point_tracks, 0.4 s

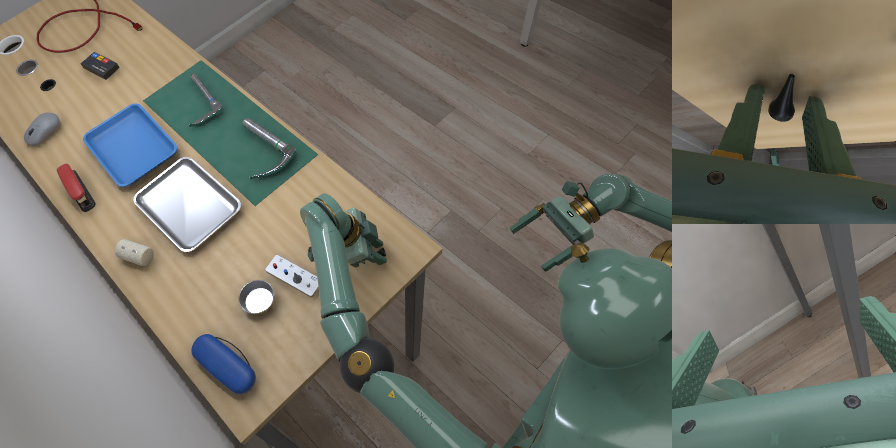R 442 51 1212, -79 59 17, -36 -68 64, 110. L 94 61 1182, 57 35 74, -13 -85 51, 32. Camera 1874, -11 -50 -86
0: (576.3, 214.3, 1.192)
1: (547.9, 266.4, 1.171)
2: (513.6, 225.9, 1.254)
10: (347.5, 232.2, 1.093)
11: (375.6, 240.5, 1.195)
12: (379.7, 261.1, 1.169)

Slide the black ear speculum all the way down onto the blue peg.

0: (576.3, 214.3, 1.192)
1: (547.9, 266.5, 1.171)
2: (513.6, 225.9, 1.254)
10: (347.3, 232.3, 1.092)
11: (376.1, 243.9, 1.190)
12: (378.8, 257.8, 1.172)
